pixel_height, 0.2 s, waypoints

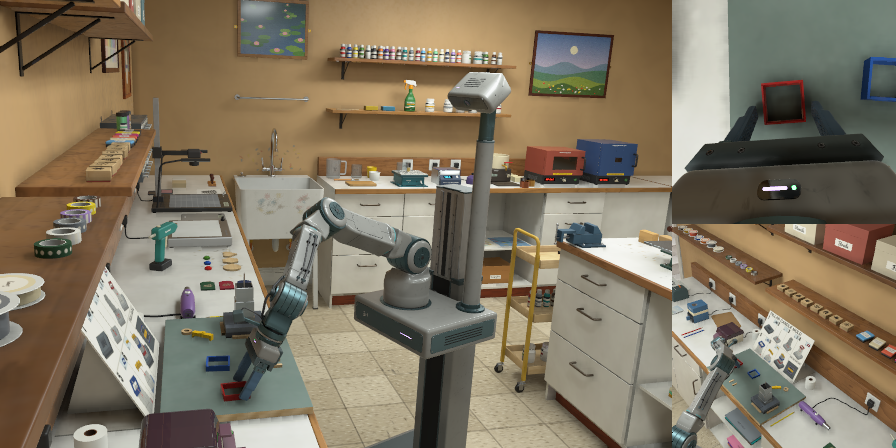R -188 697 1311, -45 88 -13, -30 -1 95, 78. Camera 737, 1 23 97, 100 -4 0

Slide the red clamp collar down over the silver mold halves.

R241384039500500500500
